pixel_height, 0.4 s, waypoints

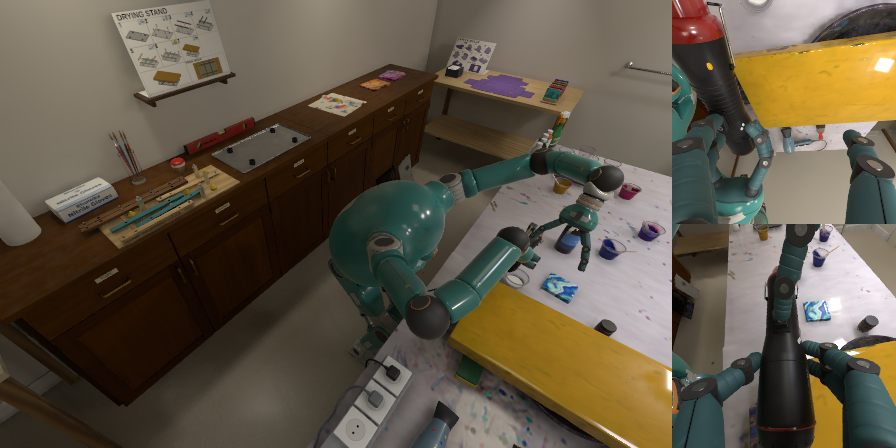R 558 728 668, 52 71 47, 67 0 -75, 41, tips 0 -31 145, 12 26 146, -12 28 146. L 645 692 645, -38 86 -35, 66 -2 -75, 126, tips 0 75 145, 12 -75 146, -12 -74 147. Base. Camera 1007, 0 67 74, 100 0 0

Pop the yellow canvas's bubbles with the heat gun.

R517253280500500500485t500527491i500480493m500478493 L565248342500500500500i500500500 B500500500
